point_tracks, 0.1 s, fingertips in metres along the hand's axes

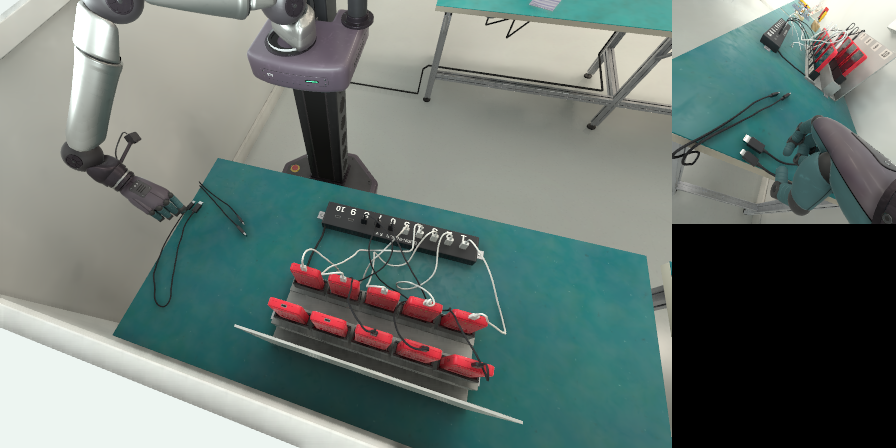R -441 -37 852, 13 47 87, 89 32 -31, 6, tips 18 31 107, 18 62 108, 7 43 74, -10 40 67, -22 39 60. Base. Camera 754, -6 -45 -89
0: (146.9, 184.7, 0.747)
1: (172.4, 208.2, 0.856)
2: (179.4, 211.1, 0.848)
3 thumb: (0.018, 0.031, 0.107)
4 index: (0.018, 0.062, 0.108)
5 middle: (0.007, 0.043, 0.074)
6 ring: (-0.010, 0.040, 0.067)
7 little: (-0.022, 0.039, 0.060)
base: (0.000, 0.000, 0.000)

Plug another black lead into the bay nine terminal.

0: (151.0, 187.5, 0.760)
1: (175.7, 210.2, 0.869)
2: (182.6, 213.2, 0.861)
5 middle: (0.006, 0.043, 0.073)
6 ring: (-0.010, 0.041, 0.066)
7 little: (-0.021, 0.039, 0.060)
